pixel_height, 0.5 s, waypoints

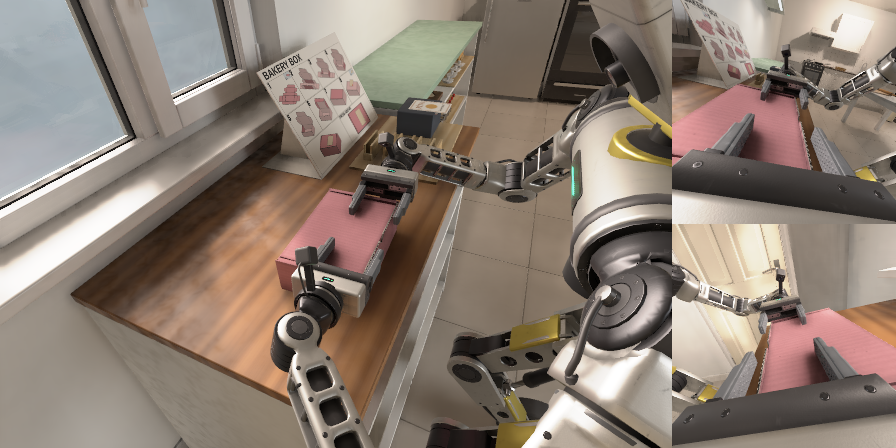R 52 441 580, -39 10 -91, -92 0 40, 80. L 7 441 472, 39 10 91, 92 1 -40, 80. Base. Camera 525, -3 63 78, 100 5 0

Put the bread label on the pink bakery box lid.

R367171138546542522483 L349240113478500508484 B500500500
